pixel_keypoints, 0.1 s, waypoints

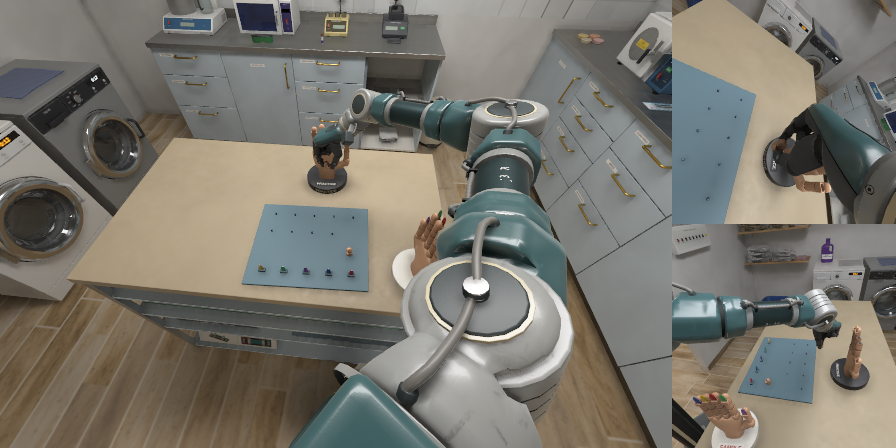R -26 -179 805, -1 60 80, -94 -28 20, 6, tips 15 32 124, 16 60 125, 6 45 63, -10 42 56, -22 41 51. Base. Camera 717, 0 -60 -80

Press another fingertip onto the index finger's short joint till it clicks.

R493331504495388503491384506t505531487i506471485m500499501r500500500l500500500 B500499500
